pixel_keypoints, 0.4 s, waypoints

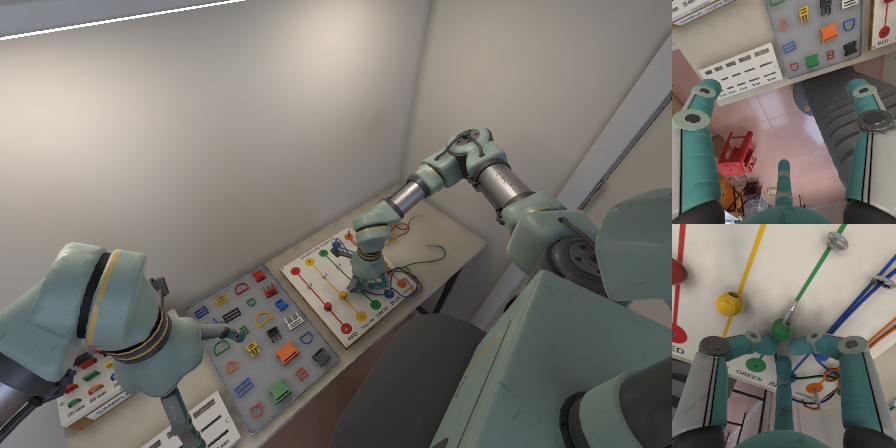R 84 174 862, 1 69 73, 77 -47 43, 15, tips 0 -16 133, 14 8 133, -13 7 132. L -204 223 434, 1 69 73, 62 -57 54, 142, tips 0 82 147, 71 -41 147, -71 -41 147. Base. Camera 1537, -1 -69 -73

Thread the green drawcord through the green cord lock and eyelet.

R524540497517586494528573500t500500499i500500500m500500500 L320682499 B500500500
